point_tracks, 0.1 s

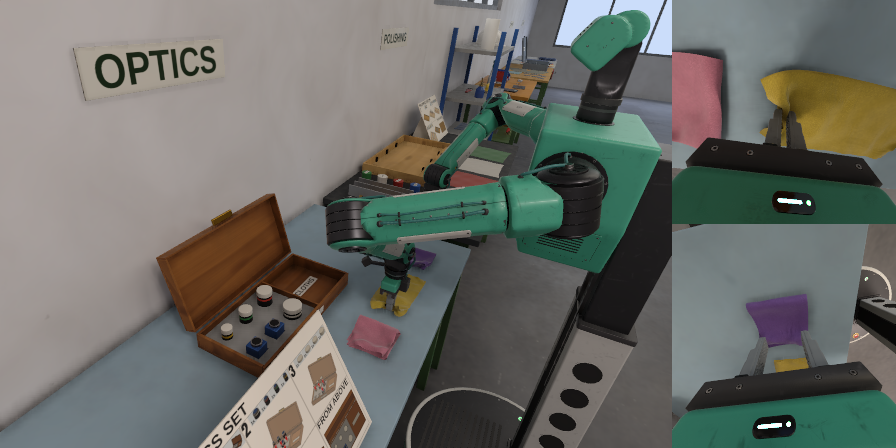R 326 22 1478, -10 90 43, 89 28 -37, 50. L 169 252 1257, -5 87 50, 46 -42 78, 8. Base. Camera 829, 6 -87 -48
0: (430.9, 198.6, 1.427)
1: (415.1, 226.3, 1.491)
2: (433.5, 231.6, 1.465)
10: (394.2, 272.9, 1.198)
11: (391.0, 301.4, 1.268)
12: (387.8, 306.6, 1.246)
base: (0.000, 0.000, 0.000)

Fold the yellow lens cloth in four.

0: (430.8, 198.6, 1.427)
1: (415.0, 226.3, 1.491)
2: (433.5, 231.6, 1.465)
10: (394.3, 272.1, 1.197)
11: (390.9, 301.0, 1.266)
12: (388.1, 305.5, 1.247)
